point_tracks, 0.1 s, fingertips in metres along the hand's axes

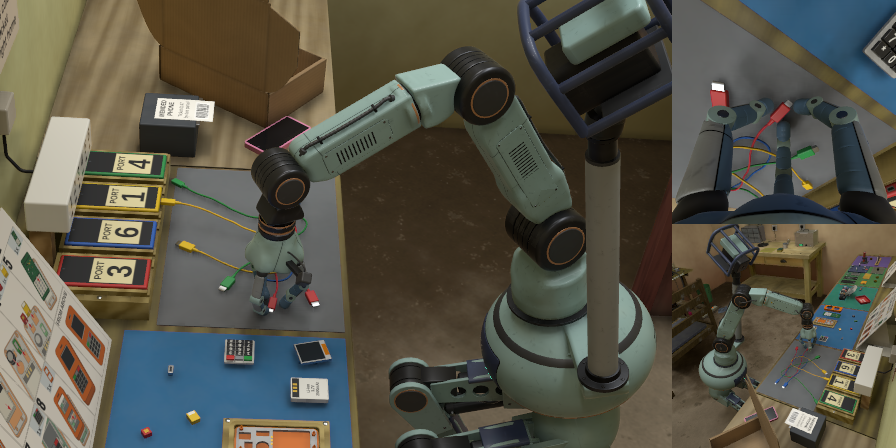R -110 128 1810, -10 79 60, -99 -4 -10, 26, tips 0 -22 147, 18 11 146, -18 9 146. Base. Camera 1227, 9 -79 -61
0: (274.2, 243.7, 1.737)
1: (283.4, 299.9, 1.812)
2: (256.1, 299.0, 1.807)
3 thumb: (0.000, -0.022, 0.147)
4 index: (0.018, 0.011, 0.146)
5 middle: (-0.018, 0.009, 0.146)
base: (0.000, 0.000, 0.000)

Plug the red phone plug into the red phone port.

0: (274.2, 243.7, 1.737)
1: (290.0, 300.1, 1.813)
2: (249.4, 298.8, 1.806)
3 thumb: (0.000, -0.033, 0.147)
4 index: (0.027, 0.016, 0.146)
5 middle: (-0.028, 0.016, 0.146)
